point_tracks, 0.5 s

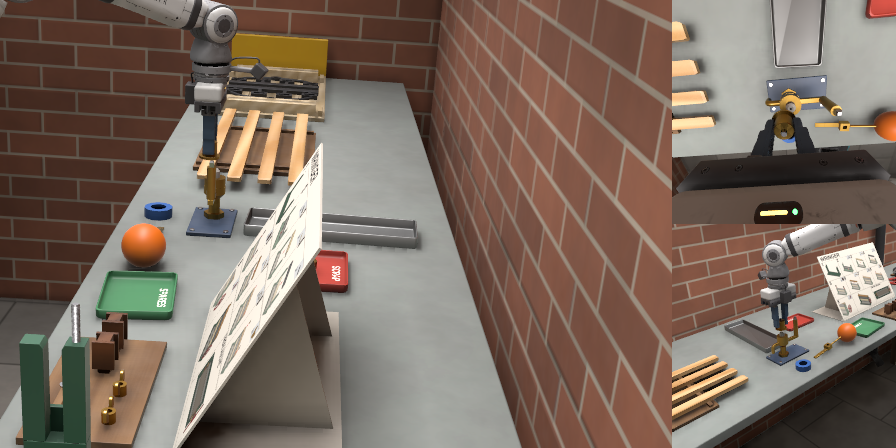R -231 -144 1848, -6 94 34, 0 34 -94, 26. Camera 636, 7 -94 -33
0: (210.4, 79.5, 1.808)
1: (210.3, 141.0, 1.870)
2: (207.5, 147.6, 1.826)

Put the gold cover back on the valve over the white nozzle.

0: (216.4, 86.9, 1.801)
1: (215.3, 150.3, 1.850)
2: (214.2, 153.2, 1.831)
